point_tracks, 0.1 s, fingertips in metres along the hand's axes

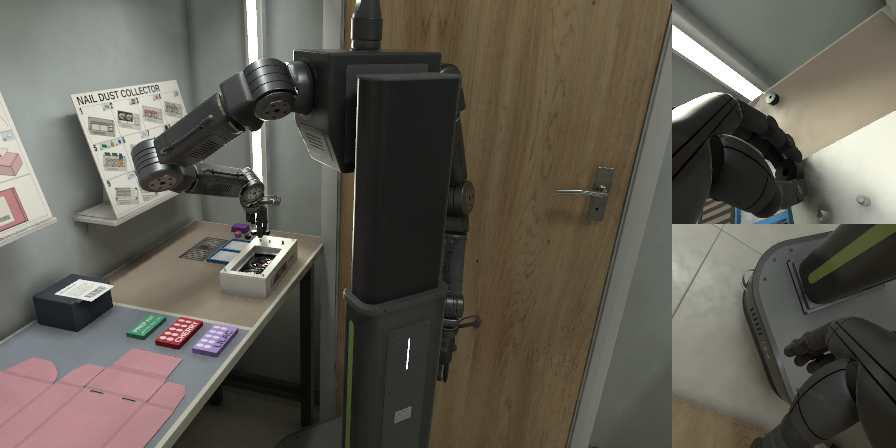R 326 403 1439, 28 60 75, -44 78 -45, 81, tips 13 -10 103, 18 89 104, 3 90 105, -11 90 102, -24 88 86. L -225 26 1486, -3 94 35, -3 35 -94, 13, tips 13 -27 104, 20 -51 105, 5 -53 105, -8 -34 53, -18 -33 48. Base. Camera 1400, 2 -93 -36
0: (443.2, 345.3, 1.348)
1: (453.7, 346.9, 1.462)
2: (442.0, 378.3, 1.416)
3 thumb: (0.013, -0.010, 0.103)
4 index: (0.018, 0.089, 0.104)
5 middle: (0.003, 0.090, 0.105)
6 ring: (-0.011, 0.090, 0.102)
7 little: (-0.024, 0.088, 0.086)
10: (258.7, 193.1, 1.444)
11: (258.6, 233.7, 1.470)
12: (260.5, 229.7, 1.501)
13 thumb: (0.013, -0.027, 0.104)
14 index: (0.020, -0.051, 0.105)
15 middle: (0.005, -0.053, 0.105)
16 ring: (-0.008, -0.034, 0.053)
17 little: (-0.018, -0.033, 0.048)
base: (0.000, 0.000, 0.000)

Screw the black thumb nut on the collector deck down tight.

0: (443.2, 345.3, 1.349)
1: (453.7, 346.9, 1.462)
2: (442.0, 378.3, 1.416)
10: (258.3, 193.2, 1.442)
11: (257.5, 232.7, 1.477)
12: (262.0, 230.7, 1.493)
13 thumb: (0.013, -0.039, 0.100)
14 index: (0.019, -0.045, 0.103)
15 middle: (0.005, -0.046, 0.103)
16 ring: (-0.008, -0.034, 0.051)
17 little: (-0.017, -0.033, 0.047)
